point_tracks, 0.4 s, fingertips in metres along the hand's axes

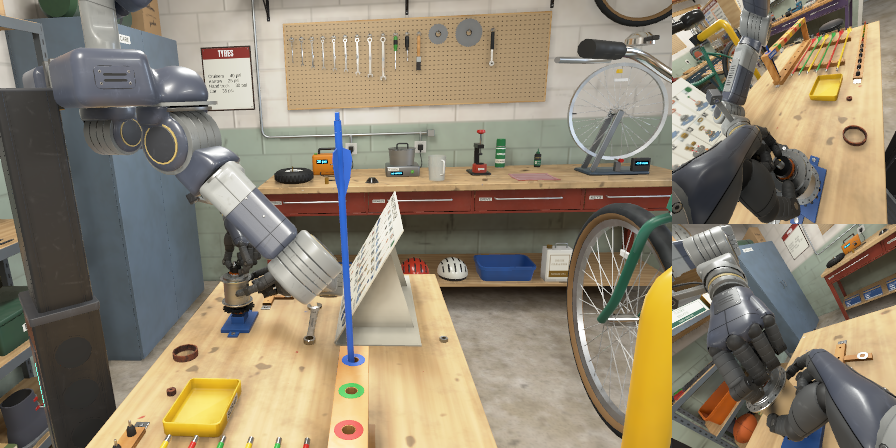R -227 153 1148, -94 33 -1, -10 -26 96, 33, tips 15 14 124, 15 80 125, 6 45 63, -10 43 56, -22 42 51. L -242 119 1140, -13 98 13, -66 -18 72, 22, tips 17 -21 107, 17 -73 107, 7 -44 74, -10 -40 66, -22 -40 59. Base. Camera 1393, -3 -97 -26
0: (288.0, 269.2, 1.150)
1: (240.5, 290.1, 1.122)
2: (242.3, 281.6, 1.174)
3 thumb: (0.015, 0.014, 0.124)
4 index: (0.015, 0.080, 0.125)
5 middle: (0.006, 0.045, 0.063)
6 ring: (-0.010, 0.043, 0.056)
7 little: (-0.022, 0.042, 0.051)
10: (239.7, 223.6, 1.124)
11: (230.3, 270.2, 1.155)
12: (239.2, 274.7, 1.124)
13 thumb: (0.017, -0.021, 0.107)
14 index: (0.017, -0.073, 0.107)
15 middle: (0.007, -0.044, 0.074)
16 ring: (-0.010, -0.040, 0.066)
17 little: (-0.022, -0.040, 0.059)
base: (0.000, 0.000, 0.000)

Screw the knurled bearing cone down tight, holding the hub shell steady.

0: (287.4, 269.2, 1.150)
1: (240.2, 289.0, 1.130)
2: (241.6, 282.9, 1.167)
3 thumb: (0.016, 0.043, 0.118)
4 index: (0.018, 0.050, 0.118)
6 ring: (-0.011, 0.043, 0.055)
10: (235.3, 223.3, 1.129)
11: (226.4, 272.0, 1.145)
12: (241.4, 273.8, 1.130)
13 thumb: (0.017, -0.022, 0.107)
14 index: (0.017, -0.073, 0.108)
15 middle: (0.006, -0.044, 0.074)
17 little: (-0.021, -0.040, 0.059)
